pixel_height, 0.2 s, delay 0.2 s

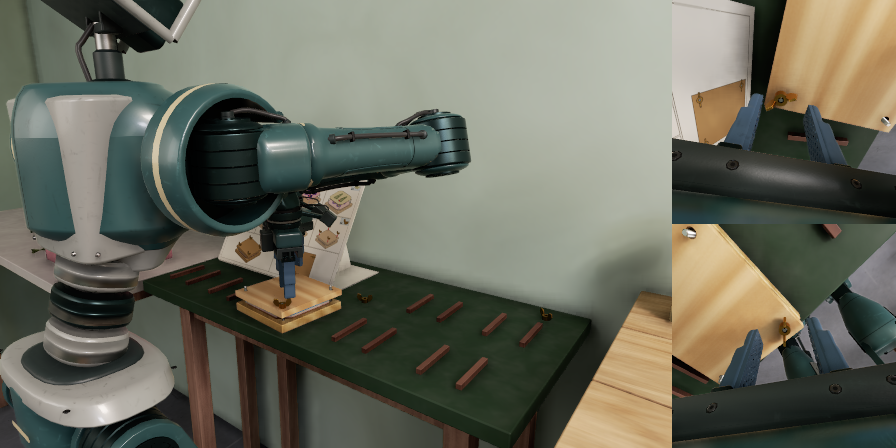R -100 345 874, 0 100 0, 26 0 -97, 47. L -113 360 1054, -1 100 0, -70 -1 -71, 43. Base. Camera 434, 0 25 97, 100 2 0

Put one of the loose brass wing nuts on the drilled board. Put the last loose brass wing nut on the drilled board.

R326273111502500493500 L291250104501497498500 B500500500
